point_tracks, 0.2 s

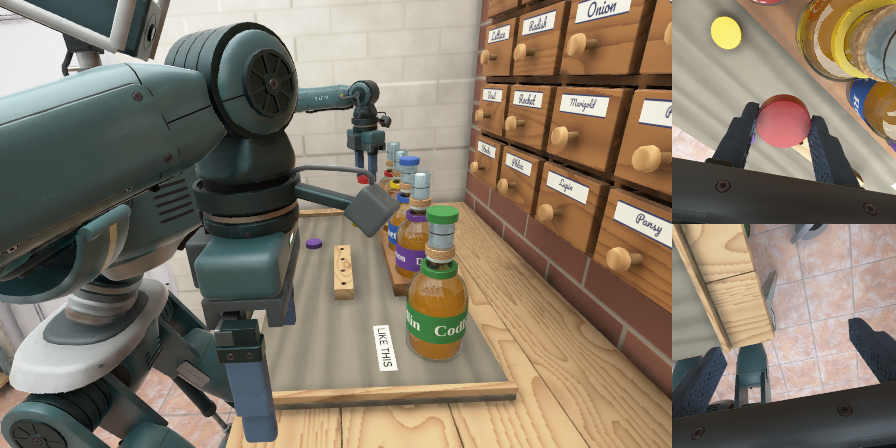R -50 110 292, 5 92 38, 0 38 -93, 110. L 81 -129 955, 6 92 38, 51 30 -81, 45. Base. Camera 443, -5 -92 -38
0: (253.0, 221.1, 0.246)
1: (284.0, 308.7, 0.352)
2: (257.7, 428.8, 0.232)
10: (364.2, 129.2, 0.909)
11: (372.4, 177.3, 0.929)
12: (358.5, 172.7, 0.981)
base: (0.000, 0.000, 0.000)

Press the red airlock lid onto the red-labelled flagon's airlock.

0: (253.0, 221.6, 0.246)
1: (284.0, 309.1, 0.352)
2: (257.6, 429.4, 0.232)
10: (370.6, 110.9, 0.916)
11: (377.6, 158.7, 0.939)
12: (365.6, 155.6, 0.983)
